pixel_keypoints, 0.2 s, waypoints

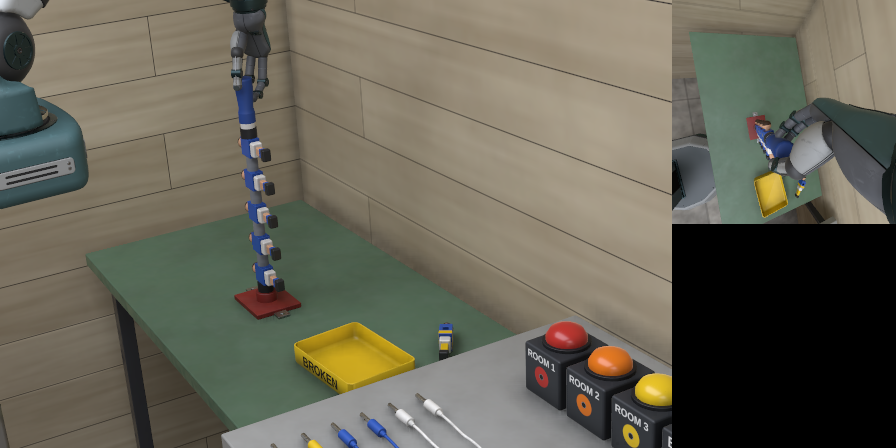R -164 -237 1957, -16 97 -19, 37 24 90, 33, tips 11 22 124, 23 67 125, 5 73 126. Base. Camera 1600, -8 -93 -37

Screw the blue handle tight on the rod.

R434204493401290506416303494t511542483i496476490m500479492 B500500500
